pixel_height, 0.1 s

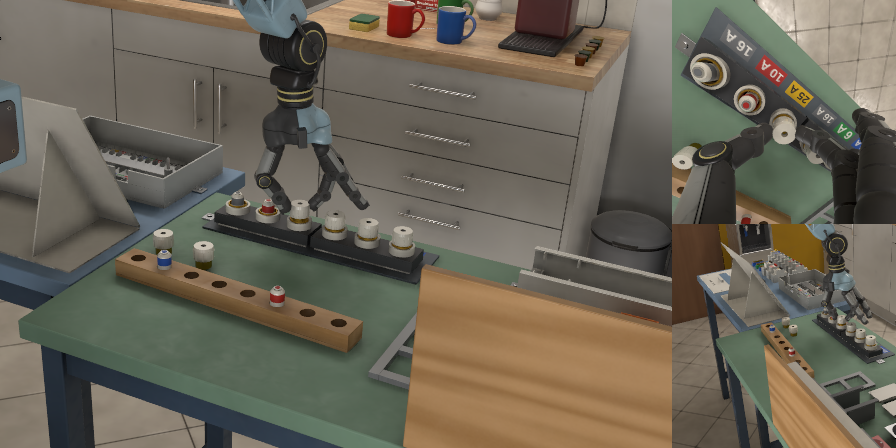R -27 662 1498, 7 100 2, 98 -8 20, 27, tips 0 -26 175, 30 98 176, 0 24 177, -30 104 173. Camera 742, 2 43 90, 100 -5 0

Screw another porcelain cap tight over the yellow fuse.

R298199079499549499485t500510497i500500500m500484495r500504497
